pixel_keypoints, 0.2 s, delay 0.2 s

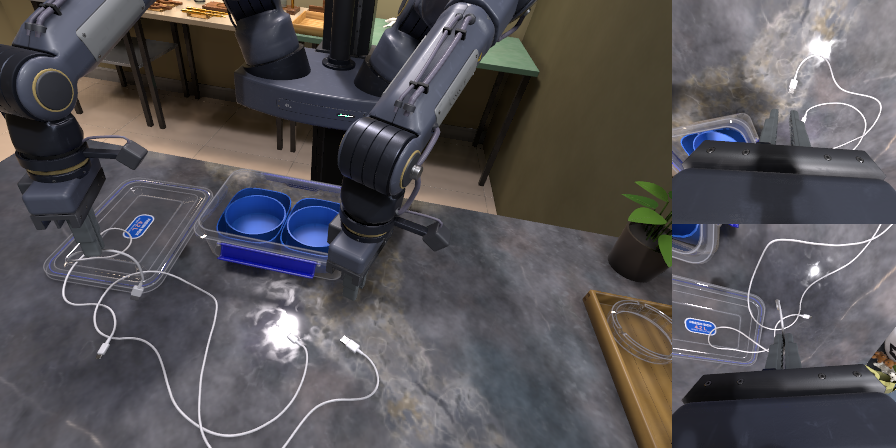R -343 30 523, -9 79 61, 20 62 -76, 3. L 27 91 548, -8 73 68, -48 57 -67, 16. Base. Camera 560, 8 -74 -67

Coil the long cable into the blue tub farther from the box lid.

R227420501260524497256537504 L528568541511656536525633532 B500500500
